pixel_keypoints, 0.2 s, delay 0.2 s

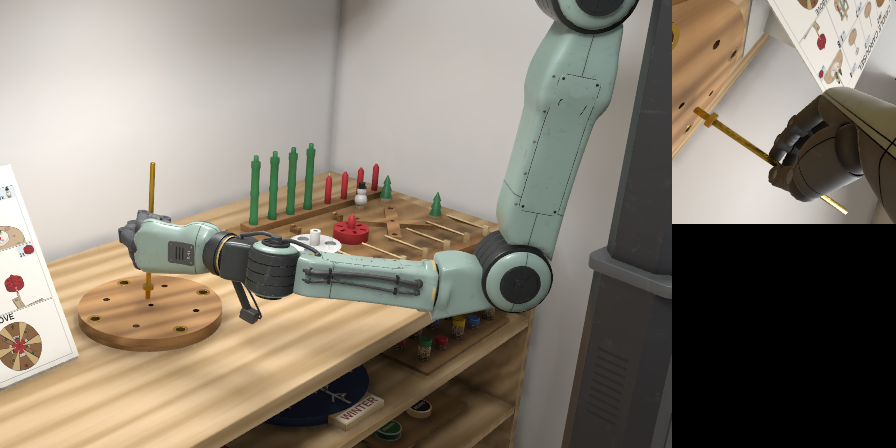R -290 11 1491, -37 -34 86, -93 6 -37, 3, tips 20 46 148, 31 68 150, 9 67 149, -14 52 67. Base. Camera 726, 7 -93 -36

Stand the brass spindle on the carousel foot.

R334555502322512500311513502t502515495i499493498m499494497r500500500 B500500500
